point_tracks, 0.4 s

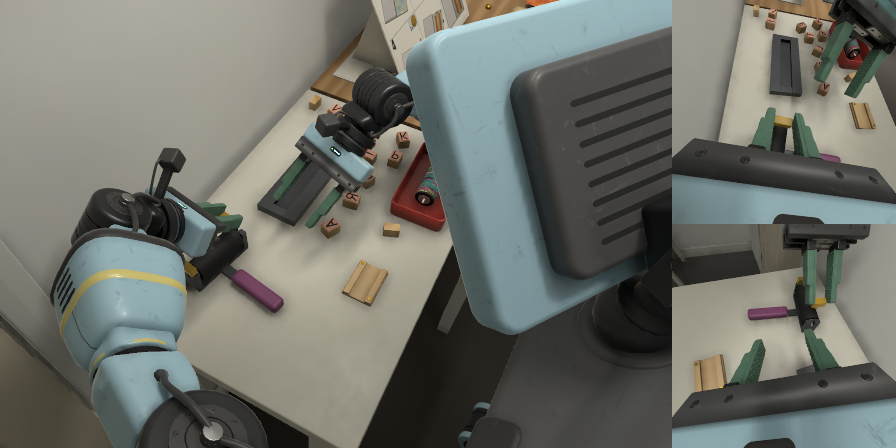R -61 -27 775, -62 76 21, -75 -65 12, 56. L -168 -12 767, 44 -8 89, 79 50 -34, 25. Base. Camera 705, 5 -61 -79
0: (344.1, 144.3, 0.750)
1: (314.2, 221.5, 0.770)
2: (277.8, 190.0, 0.780)
10: (167.1, 221.0, 0.659)
11: (235.7, 222.3, 0.759)
12: (214.6, 207.8, 0.775)
base: (0.000, 0.000, 0.000)

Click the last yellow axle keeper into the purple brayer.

0: (343.9, 144.6, 0.751)
1: (314.3, 221.7, 0.771)
2: (277.8, 190.3, 0.780)
10: (176.8, 213.2, 0.668)
11: (237.3, 211.4, 0.773)
12: (227.9, 205.0, 0.779)
